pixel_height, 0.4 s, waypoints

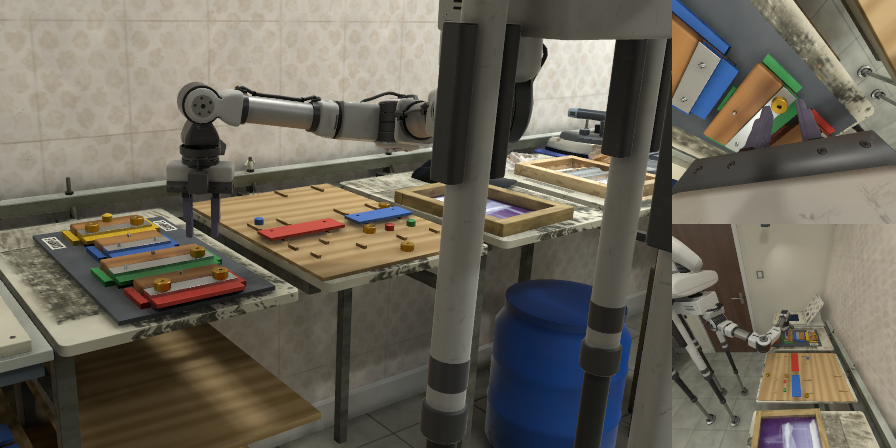R -225 401 1259, 0 100 0, 100 0 3, 33. Base. Camera 478, 1 29 96, 100 -3 0

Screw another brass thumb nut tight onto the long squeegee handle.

R274208093500444500506
